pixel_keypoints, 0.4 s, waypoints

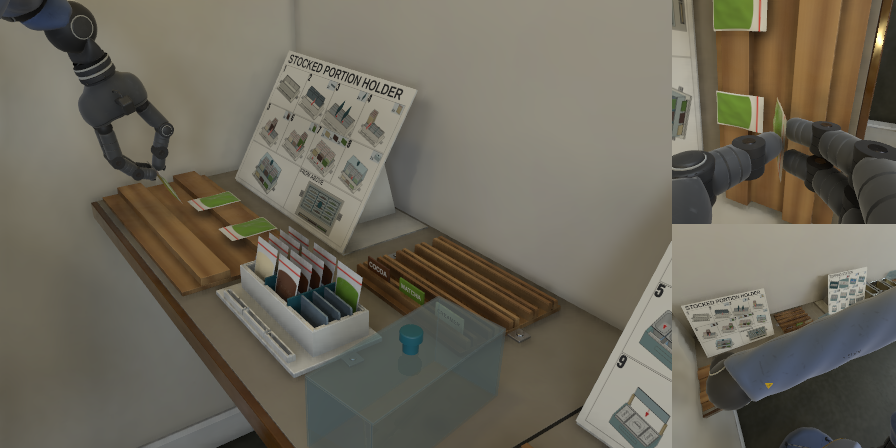R -330 -105 1140, 29 75 59, -77 55 -31, 0, tips 0 -13 175, 15 10 177, -15 8 177. Base. Camera 518, -1 -90 -44

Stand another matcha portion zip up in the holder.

R329311394360408398349417396t500504498i500497499m500498499 B500500500
